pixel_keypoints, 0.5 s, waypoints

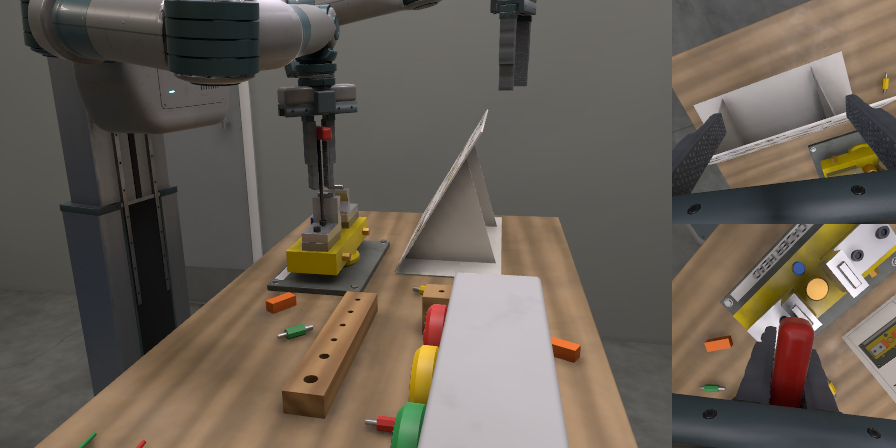R -26 -76 1012, 4 96 27, 92 -14 36, 17. L 330 -264 1056, 4 96 28, -46 26 -85, 128. Base. Camera 387, -4 -96 -27

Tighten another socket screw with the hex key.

R481331500485435497484431503 L679184500 B500500500
